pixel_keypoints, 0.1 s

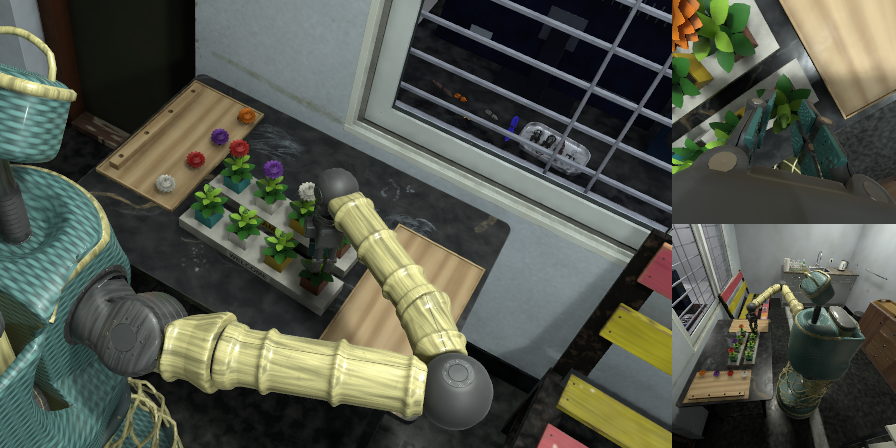R -34 74 1603, -15 61 78, 14 79 -60, 32. Base. Camera 1428, 15 -62 -77

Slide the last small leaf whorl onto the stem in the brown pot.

R492494494484531493485556496 B500500500
